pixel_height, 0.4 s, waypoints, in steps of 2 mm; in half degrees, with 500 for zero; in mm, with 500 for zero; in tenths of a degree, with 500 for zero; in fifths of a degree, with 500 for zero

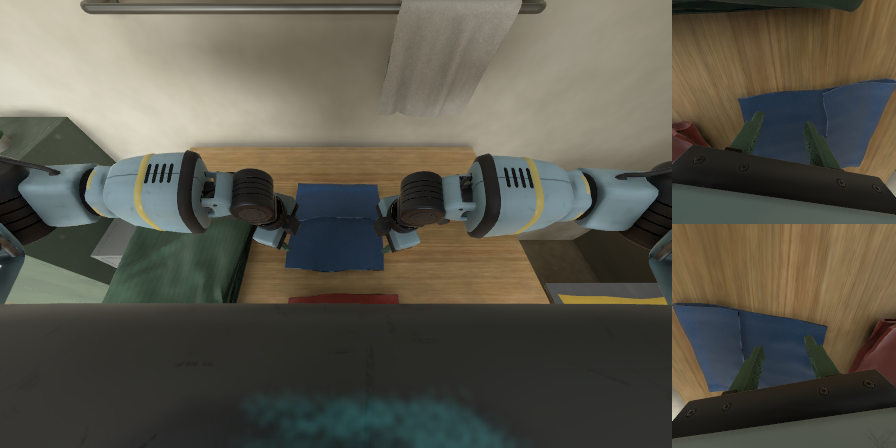R 118 497 278, -13 97 19, 27 22 -94, 56. L -115 500 285, 13 97 18, 32 -22 92, 56. Base. Head 0 57. Camera 1354, 0 84 54, 100 0 0

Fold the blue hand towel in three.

R376256414484537490500 L293254413485466511500 B500500500
